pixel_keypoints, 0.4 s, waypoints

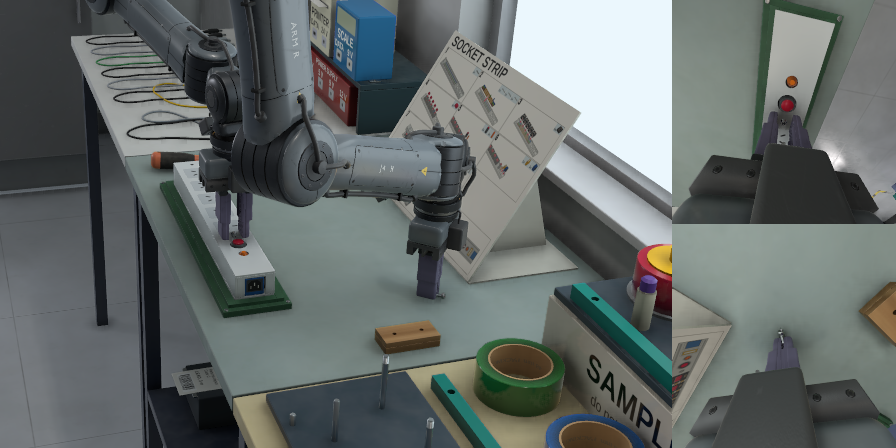R 136 94 1572, -5 89 45, -39 40 -83, 2. L -152 6 1590, -5 90 44, -94 10 -32, 20. Base. Camera 786, 5 -90 -44

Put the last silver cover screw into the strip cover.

R589452496583557495581566497 L398394500385507500410502500 B500500500
